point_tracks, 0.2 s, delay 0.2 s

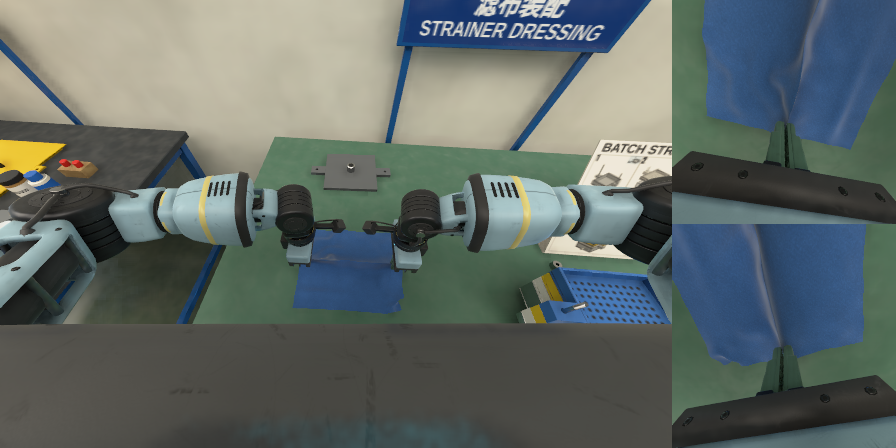R 153 103 580, 0 58 82, 6 -81 58, 2. L -76 92 589, 1 57 82, -6 82 -57, 2. Base. Head 0 54. Camera 568, 0 -58 -81
0: (406.5, 238.8, 0.482)
1: (394.7, 267.0, 0.573)
2: (393.9, 259.1, 0.586)
10: (299.8, 233.5, 0.490)
11: (305.4, 261.7, 0.582)
12: (306.6, 254.1, 0.595)
base: (0.000, 0.000, 0.000)
head: (-0.001, 0.951)

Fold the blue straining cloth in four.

0: (414.4, 225.3, 0.436)
1: (400.3, 258.4, 0.527)
2: (399.3, 249.8, 0.540)
10: (296.0, 219.2, 0.446)
11: (302.7, 252.5, 0.537)
12: (304.0, 244.1, 0.550)
head: (-0.003, 0.950)
